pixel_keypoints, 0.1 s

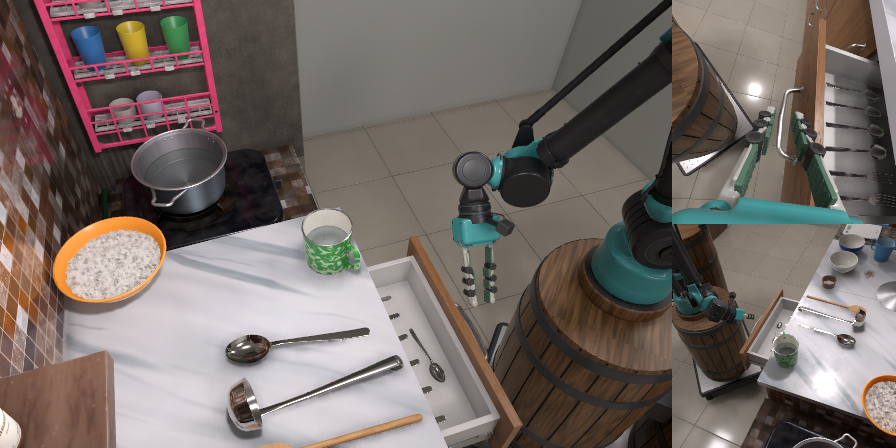R 296 144 1054, 10 99 12, -96 13 -26, 26. Camera 1000, -1 -67 -74

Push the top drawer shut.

R633527518648609520629614520
